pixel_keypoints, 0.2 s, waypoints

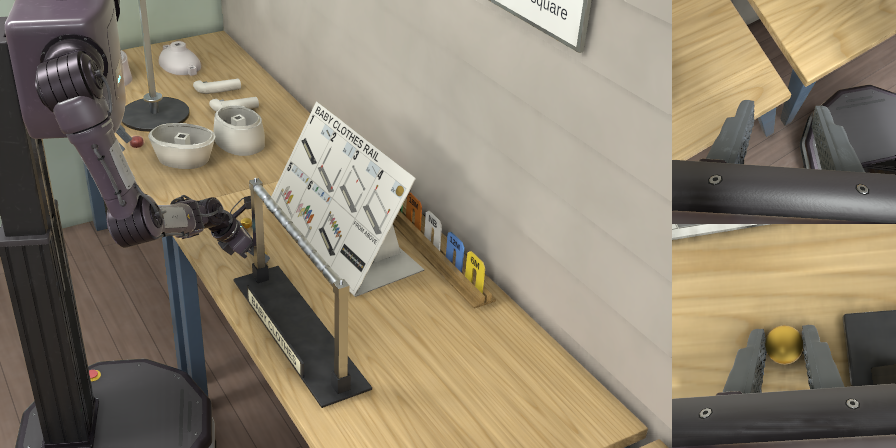R -187 74 2398, 56 48 68, 46 50 -73, 29. L -561 -213 2538, 63 69 35, -15 55 -82, 46. Base. Camera 1430, 0 -83 -56

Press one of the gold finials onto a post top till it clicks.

R394509500423539496427546504 L255328500 B500500500
